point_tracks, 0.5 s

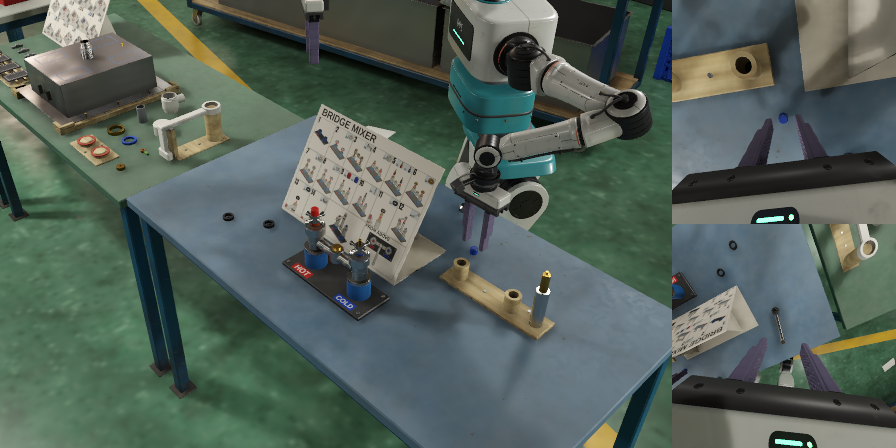R -63 -458 1958, 0 79 61, -15 -60 79, 62. L 345 40 1806, 0 79 61, -66 -46 59, 42. Base. Camera 1168, 0 -79 -61
0: (310.6, 9.1, 1.886)
1: (313.5, 59.0, 1.926)
2: (309.7, 46.3, 1.990)
10: (480.2, 199.9, 1.733)
11: (464.8, 233.5, 1.824)
12: (484.1, 245.2, 1.788)
base: (0.000, 0.000, 0.000)

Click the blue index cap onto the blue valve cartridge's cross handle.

0: (310.6, 9.1, 1.885)
1: (313.4, 59.0, 1.926)
2: (309.7, 46.3, 1.990)
10: (479.3, 207.6, 1.744)
11: (469.0, 243.7, 1.826)
12: (478.0, 249.2, 1.809)
